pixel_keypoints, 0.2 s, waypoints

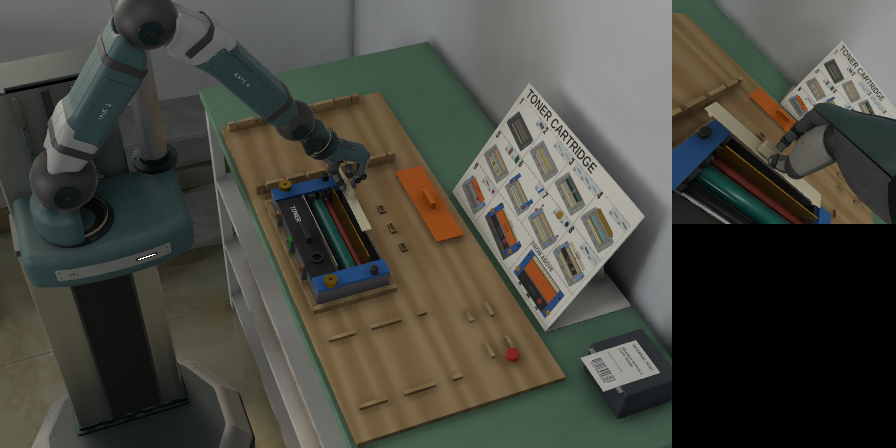R 27 -81 1861, 1 72 70, 94 -24 24, 0, tips 17 36 124, 17 57 125, 6 45 63. Base. Camera 1386, 0 -71 -71

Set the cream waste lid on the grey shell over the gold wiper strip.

R514372500509443499516440499t502515495i502486494m500500500 B500500500
